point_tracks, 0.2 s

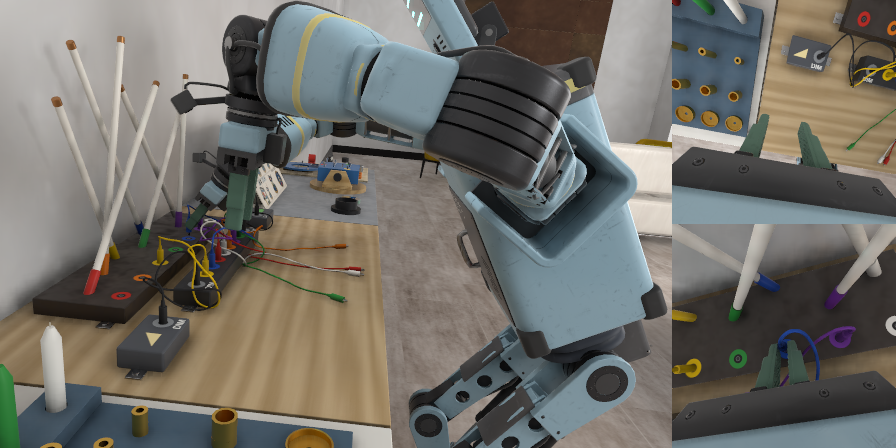R -344 -3 1185, -64 73 25, 6 -27 96, 12. L -127 -12 651, -18 95 27, 7 -27 96, 42. Base. Camera 421, 9 -96 -27
0: (220.5, 184.0, 1.156)
1: (189.1, 223.3, 1.170)
2: (193.6, 219.8, 1.201)
10: (250.3, 122.8, 0.619)
11: (244.1, 208.4, 0.681)
12: (232.2, 220.0, 0.622)
base: (0.000, 0.000, 0.000)

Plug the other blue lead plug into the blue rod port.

0: (220.6, 184.0, 1.156)
1: (190.0, 222.6, 1.176)
2: (192.9, 220.4, 1.195)
